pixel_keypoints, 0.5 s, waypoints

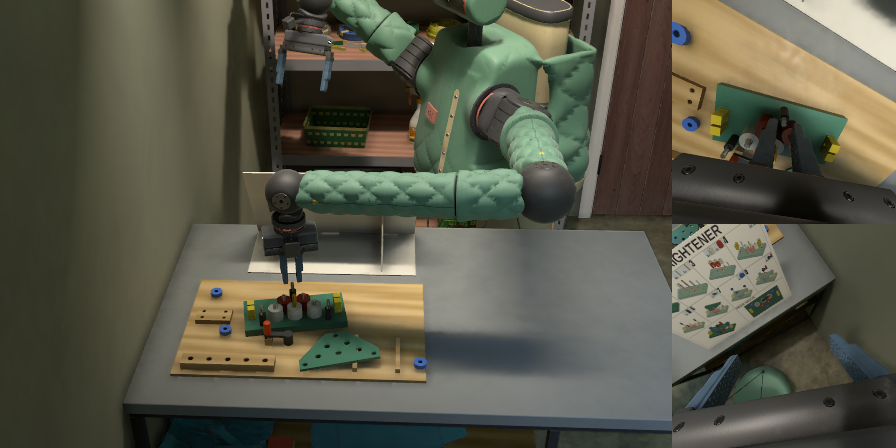R -85 -347 2092, -16 98 14, -91 -20 35, 110. L -93 111 1810, 2 85 53, 98 -11 13, 18. Base. Camera 1140, -2 -85 -53

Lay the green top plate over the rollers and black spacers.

R472215500 L474528455490588469465616444 B500500500
